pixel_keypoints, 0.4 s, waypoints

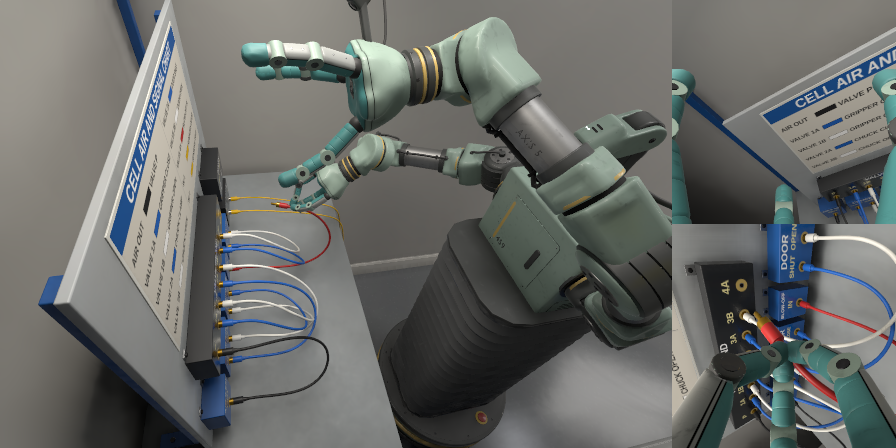R -104 -52 879, -83 49 27, 56 77 32, 0, tips 0 -3 146, 5 6 147, -7 3 147. L -70 -129 376, -97 22 -7, -21 -73 65, 142, tips 0 82 147, 71 -41 147, -71 -41 147. Base. Camera 1732, 8 -67 -74

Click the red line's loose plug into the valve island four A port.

R471432495423453472443482519t500534471i460474454m542476454 L541291500430273500443388500 B500500500
